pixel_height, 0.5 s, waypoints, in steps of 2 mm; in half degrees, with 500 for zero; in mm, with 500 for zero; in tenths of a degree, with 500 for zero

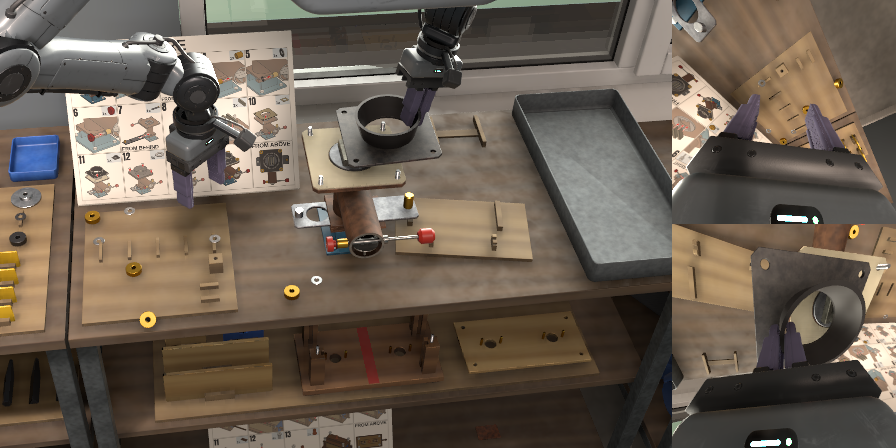R 173 1038 1356, -21 97 -10, -89 -23 -39, 10. L -179 1076 1199, 0 100 0, -59 0 -81, 65. Base. Camera 2075, 3 69 72, 100 -4 0

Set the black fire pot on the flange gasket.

R409115519499500502490 L200186499 B500500500
